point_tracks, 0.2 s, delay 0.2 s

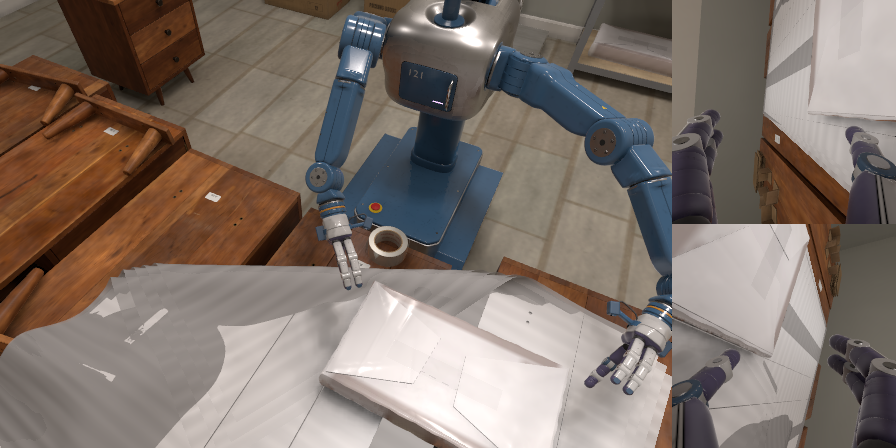R 29 125 980, 23 97 -12, 9 -14 -99, 93, tips 0 -56 146, 12 55 146, -12 55 146. L 495 288 821, -71 70 -12, 16 32 93, 126, tips 0 75 145, 12 -74 147, -12 -74 147. Camera 1056, 0 -64 -77
0: (335.7, 227.3, 0.994)
1: (345.5, 280.9, 1.036)
2: (351.5, 280.1, 0.924)
3: (0.000, -0.056, 0.146)
4: (0.012, 0.055, 0.146)
5: (-0.012, 0.055, 0.146)
10: (646.8, 332.7, 0.836)
11: (590.8, 380.1, 0.890)
12: (623.3, 380.7, 0.753)
13: (0.000, 0.075, 0.145)
14: (0.012, -0.074, 0.147)
15: (-0.012, -0.074, 0.147)

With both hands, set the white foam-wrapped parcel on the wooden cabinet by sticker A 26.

0: (336.2, 228.9, 0.995)
1: (346.0, 282.5, 1.036)
2: (351.4, 281.7, 0.924)
10: (650.7, 333.0, 0.838)
11: (597.3, 382.6, 0.889)
12: (628.6, 381.0, 0.755)
